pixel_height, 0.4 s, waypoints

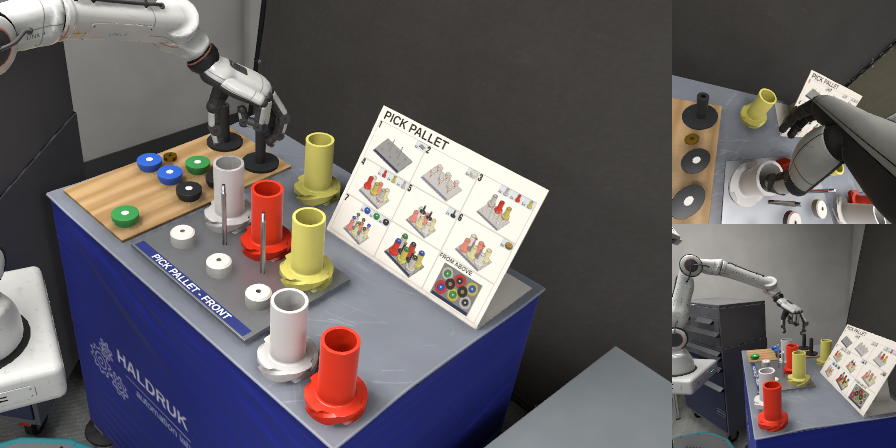R -138 839 1449, 1 100 -1, 98 0 21, 87, tips 21 11 177, 34 119 178, 9 119 178, -14 58 89, -31 56 80. Base. Camera 1053, 4 59 81, 100 -6 0

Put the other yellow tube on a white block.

R307116215500469501499t500502500i500500500m500500500r500499505l501499504 B500500500
